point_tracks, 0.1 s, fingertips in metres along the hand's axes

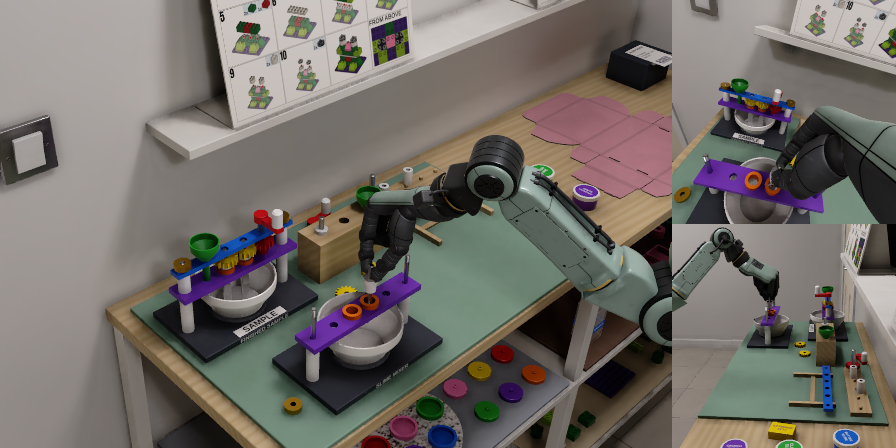R 57 64 1345, -32 87 37, -54 -49 68, 0, tips 20 44 148, 22 67 150, 8 54 76, -13 52 67. Base. Camera 1000, 3 -82 -57
0: (400.2, 195.6, 1.301)
1: (376.5, 268.7, 1.338)
2: (368.9, 261.8, 1.352)
3 thumb: (0.020, 0.044, 0.148)
4 index: (0.022, 0.067, 0.150)
5 middle: (0.008, 0.054, 0.076)
6 ring: (-0.013, 0.052, 0.067)
base: (0.000, 0.000, 0.000)

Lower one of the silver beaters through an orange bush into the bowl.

0: (399.6, 205.4, 1.311)
1: (375.9, 277.7, 1.348)
2: (368.4, 270.7, 1.362)
3 thumb: (0.023, 0.057, 0.144)
4 index: (0.024, 0.055, 0.146)
